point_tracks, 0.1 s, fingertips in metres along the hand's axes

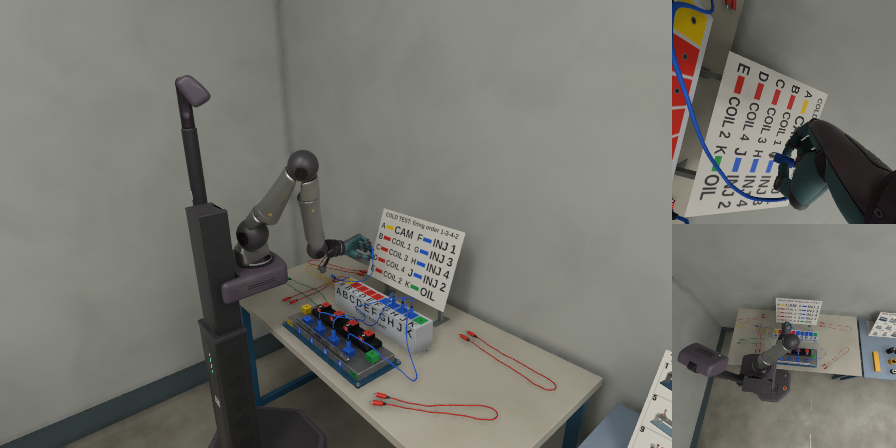R 148 120 1600, 94 33 -9, 24 -46 86, 1, tips 17 35 106, 18 57 108, 7 45 63, -10 43 56, -22 42 50. Base. Camera 903, -4 -95 -32
0: (344.2, 243.6, 1.611)
1: (373.0, 255.5, 1.591)
2: (373.9, 252.6, 1.609)
3 thumb: (0.017, 0.035, 0.106)
4 index: (0.018, 0.057, 0.108)
5 middle: (0.007, 0.045, 0.063)
6 ring: (-0.010, 0.043, 0.056)
7 little: (-0.022, 0.042, 0.050)
base: (0.000, 0.000, 0.000)

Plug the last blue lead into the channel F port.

0: (351.1, 253.2, 1.609)
1: (377.3, 269.3, 1.570)
2: (379.3, 266.8, 1.586)
3 thumb: (0.020, 0.054, 0.095)
4 index: (0.023, 0.039, 0.095)
6 ring: (-0.010, 0.043, 0.055)
